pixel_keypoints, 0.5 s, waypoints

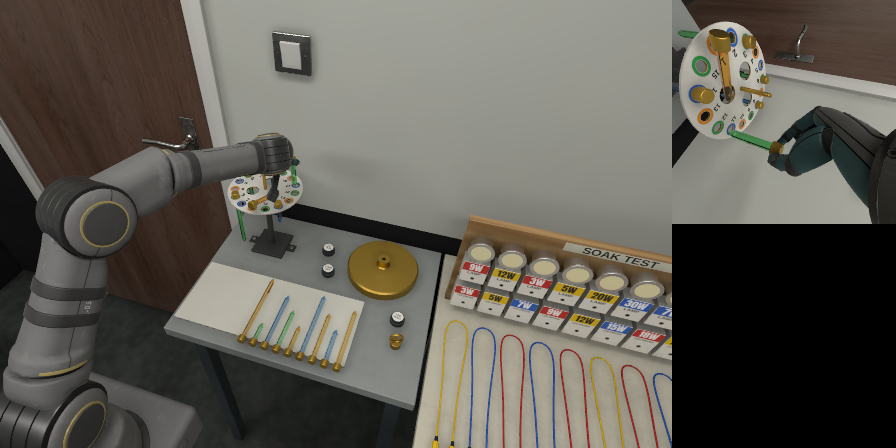R -100 -147 943, 51 8 85, -73 -48 48, 3, tips 13 27 104, 14 52 105, 4 34 53. Base. Camera 847, 1 -72 -69

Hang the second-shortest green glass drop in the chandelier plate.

R423403531459424530454420527t501511496i501488496m500500500 B500500500
